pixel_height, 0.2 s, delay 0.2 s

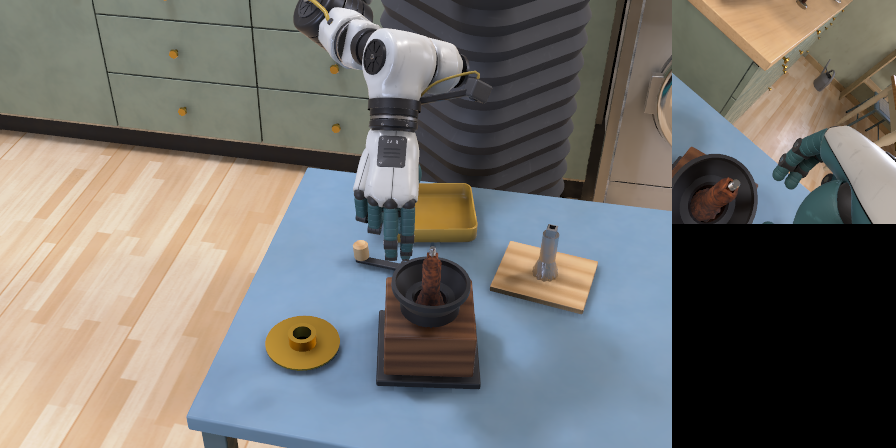R 64 699 874, 0 100 -1, -13 -1 -99, 38, tips 15 20 124, 24 73 125, 6 73 126, -10 40 66, -22 39 59. Base. Camera 902, -2 61 79, 100 3 0

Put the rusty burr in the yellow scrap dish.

R432226222500500500499t500501501i500500500m500499499r500500500l501500500 B500500500
